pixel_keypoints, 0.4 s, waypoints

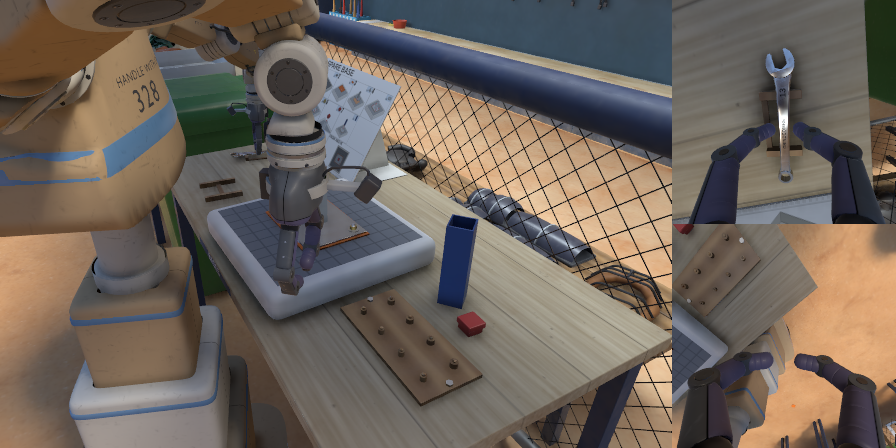R -40 63 578, 0 87 49, -24 48 -84, 21, tips 0 -19 130, 0 19 131. L -248 -240 1571, -3 88 47, -26 -46 85, 20, tips 0 18 146, 0 -18 146. Base. Camera 599, -1 -87 -50

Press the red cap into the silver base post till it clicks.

R461441500471563503459597497t500500500i500500500 L421312457421367462423375455i500500500 B500500500
